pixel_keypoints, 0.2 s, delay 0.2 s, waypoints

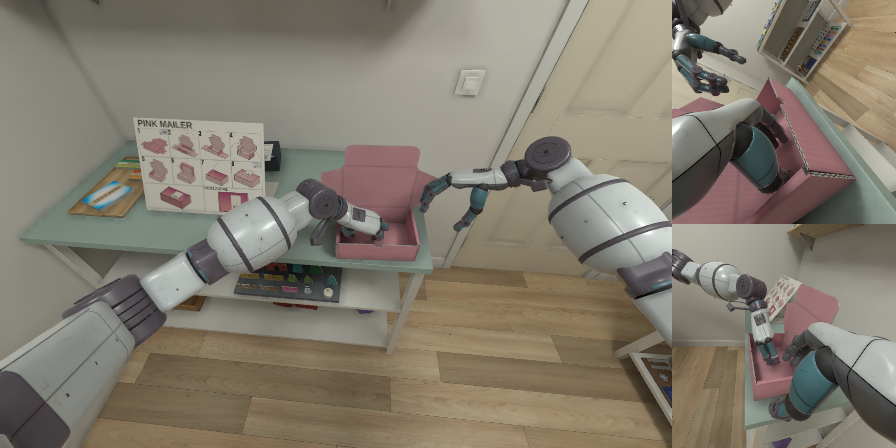R 286 -21 747, -34 77 54, -81 -53 26, 77, tips 21 14 153, 29 111 155, 5 111 154. L 84 33 872, 8 32 94, -100 -3 9, 51, tips 21 -22 153, 30 -93 155, 6 -94 154. Base. Head 6 47. Camera 1483, 0 -68 -73

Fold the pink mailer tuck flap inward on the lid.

R659430494626497491601444475t500491500i500506500m501507500 L526498509513517508538518508t503500500i501499500m500499500 B500500500
